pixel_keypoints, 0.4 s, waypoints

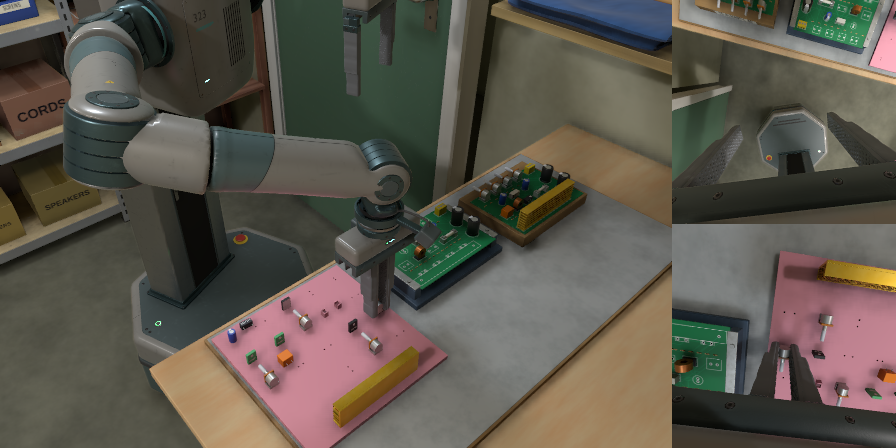R 66 129 959, 3 77 64, -77 43 -48, 16. L 64 -281 1107, 2 77 64, -47 57 -67, 128. Base. Camera 753, -2 -77 -64

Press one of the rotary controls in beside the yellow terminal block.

R552480500554562496545571504 L534177500 B500500500
